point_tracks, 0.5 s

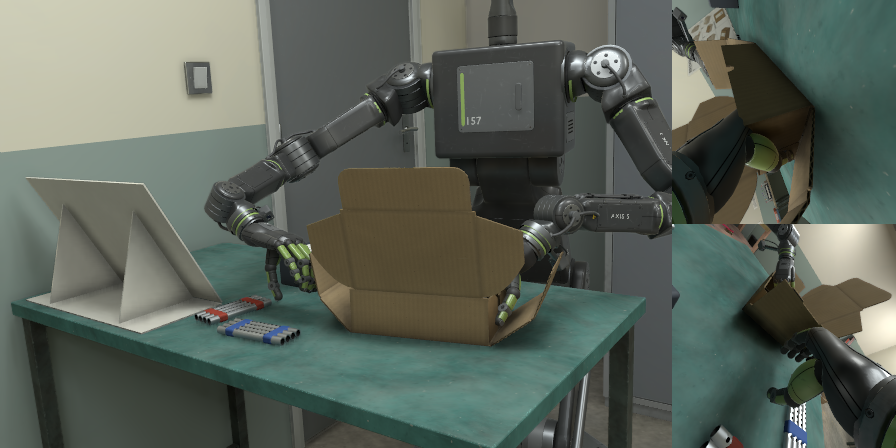R -76 119 1227, 22 97 -14, 83 -26 -49, 60, tips 15 10 124, 21 84 125, 4 85 125, -12 85 122, -28 87 109. L 252 155 1090, -22 77 -59, 88 -11 -47, 0, tips 12 -34 125, 22 -47 125, 5 -46 125, -12 -45 121, -27 -49 109. Base. Camera 399, -6 -98 -19
0: (279.6, 224.7, 1.243)
1: (276.1, 292.8, 1.246)
2: (311.1, 283.5, 1.207)
3: (0.015, 0.010, 0.124)
4: (0.021, 0.084, 0.125)
5: (0.004, 0.085, 0.125)
6: (-0.012, 0.085, 0.122)
7: (-0.028, 0.087, 0.109)
10: (496.1, 258.7, 1.162)
11: (496.3, 318.0, 1.086)
12: (484.1, 318.5, 1.095)
13: (0.012, -0.034, 0.125)
14: (0.022, -0.047, 0.125)
15: (0.005, -0.046, 0.125)
16: (-0.012, -0.045, 0.121)
17: (-0.027, -0.049, 0.109)
base: (0.000, 0.000, 0.000)

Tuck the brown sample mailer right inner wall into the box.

0: (314.6, 221.9, 1.249)
1: (306.7, 289.1, 1.219)
2: (341.6, 274.8, 1.179)
6: (-0.013, 0.084, 0.122)
7: (-0.028, 0.086, 0.109)
10: (497.3, 267.8, 1.166)
11: (497.5, 326.8, 1.089)
12: (485.4, 327.3, 1.098)
13: (0.017, -0.051, 0.119)
14: (0.020, -0.039, 0.121)
15: (0.004, -0.044, 0.123)
16: (-0.012, -0.045, 0.120)
